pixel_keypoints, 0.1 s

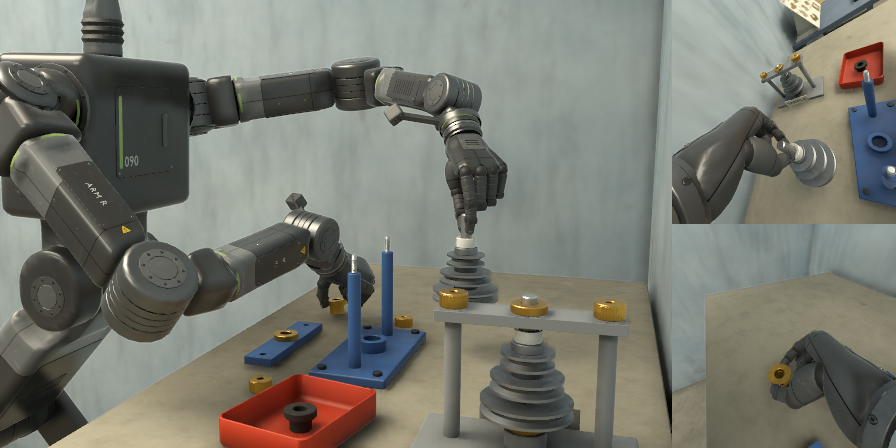R 4 134 1312, -23 71 67, 90 -10 42, 19, tips 15 22 124, 15 69 125, 7 45 63, -10 43 56, -22 42 51. L 192 1 1090, 2 100 6, -16 -6 99, 1, tips 17 -37 124, 16 -60 125, 7 -45 63, -10 -43 56, -22 -42 51. Base. Camera 1168, -1 -99 -15

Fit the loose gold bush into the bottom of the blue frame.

R520546496495612502507610497t502518496i502484496m500500500r500500500l500500500 L628371499626493497630494501t505459475i509540475m500500500r500500500l500500500
